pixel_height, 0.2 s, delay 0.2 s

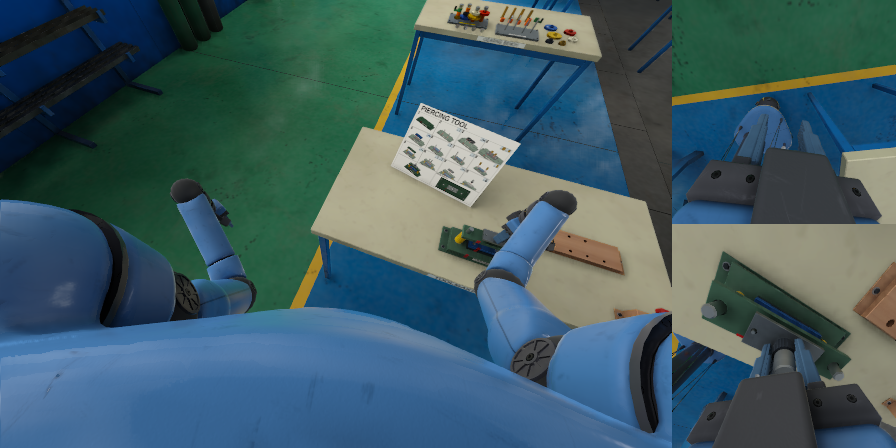R 602 735 337, 0 100 1, 94 0 34, 31. L -413 731 372, 0 100 0, 65 0 76, 44. Base. Camera 875, 0 88 47, 100 0 0

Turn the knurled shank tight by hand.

R502236139501610500490 L222227144500500500500 B500500500
